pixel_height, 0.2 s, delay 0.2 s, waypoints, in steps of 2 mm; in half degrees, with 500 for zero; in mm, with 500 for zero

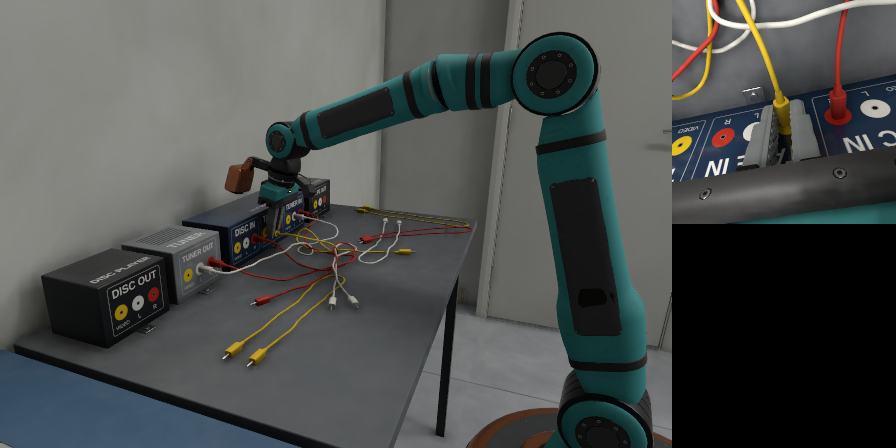R -153 338 1052, -22 97 9, -38 0 -93, 13. Camera 1198, 0 29 96, 100 -1 0

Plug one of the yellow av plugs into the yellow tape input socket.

R268228430501500501487
